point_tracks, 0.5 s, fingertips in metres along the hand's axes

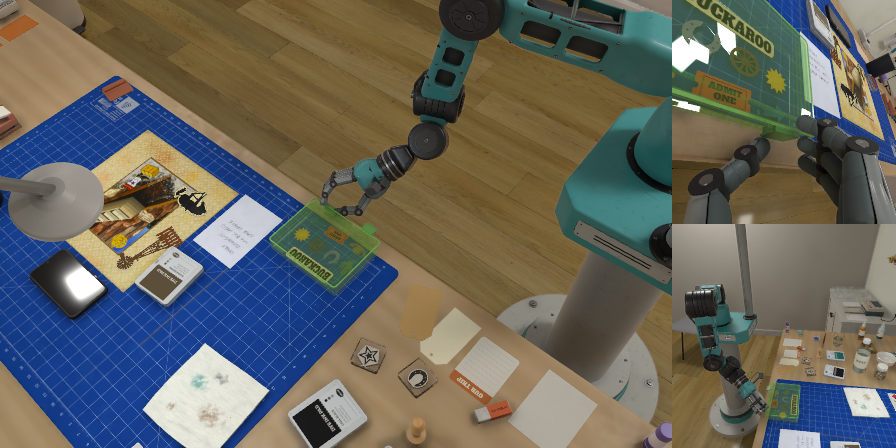R -6 -41 1262, -80 52 30, -59 -75 -31, 22, tips 0 -19 122, 19 17 123, 0 17 123, -19 17 123. Camera 1020, -6 -59 -81
0: (381.5, 170.1, 1.227)
1: (337.9, 210.5, 1.269)
2: (325.5, 194.6, 1.256)
3 thumb: (0.000, -0.019, 0.122)
4 index: (0.019, 0.017, 0.123)
5 middle: (0.000, 0.017, 0.123)
6 ring: (-0.019, 0.017, 0.123)

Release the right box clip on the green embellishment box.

0: (381.5, 170.0, 1.227)
1: (335.6, 207.4, 1.266)
2: (327.9, 197.6, 1.258)
3 thumb: (0.000, -0.010, 0.122)
4 index: (0.019, 0.010, 0.123)
5 middle: (0.000, 0.011, 0.123)
6 ring: (-0.019, 0.010, 0.123)
